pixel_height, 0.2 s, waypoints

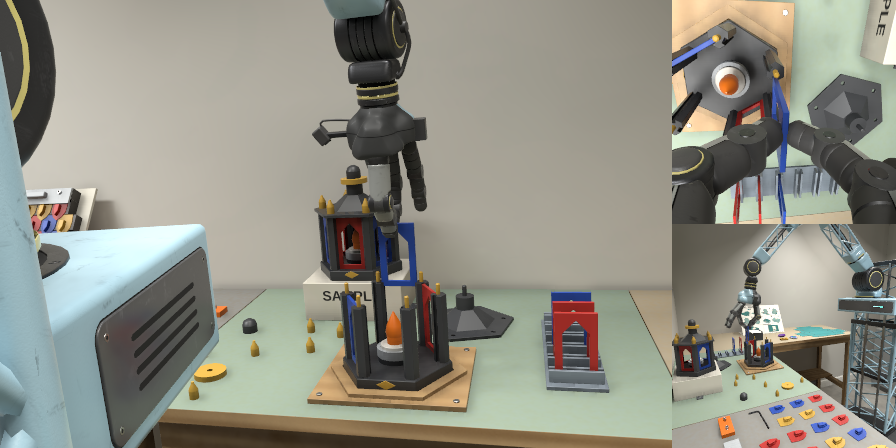R 67 195 957, 4 99 13, 29 -13 95, 0, tips 0 -12 175, 30 95 177, 0 10 178, -30 95 177. Camera 423, -2 20 98, 100 8 0

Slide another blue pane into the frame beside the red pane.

R390223222t500510496i500500500m500483492r500501499
